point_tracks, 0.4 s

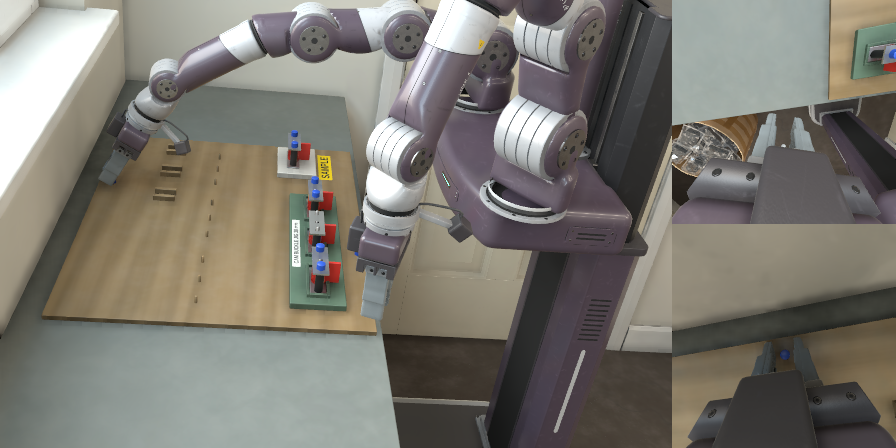R -431 -99 1485, -58 71 40, -4 -52 85, 28. L 53 103 1027, -11 85 52, 29 -47 83, 24. Base. Camera 759, 11 -85 -52
0: (139.4, 123.6, 1.437)
1: (106.5, 177.2, 1.464)
2: (111.6, 165.6, 1.505)
10: (387.7, 224.1, 0.965)
11: (378.9, 291.9, 1.046)
12: (370.6, 310.4, 1.009)
base: (0.000, 0.000, 0.000)

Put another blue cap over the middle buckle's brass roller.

0: (139.5, 124.8, 1.438)
1: (106.5, 178.3, 1.465)
2: (111.7, 166.7, 1.506)
10: (387.5, 224.2, 0.965)
11: (378.7, 292.0, 1.046)
12: (370.5, 310.5, 1.009)
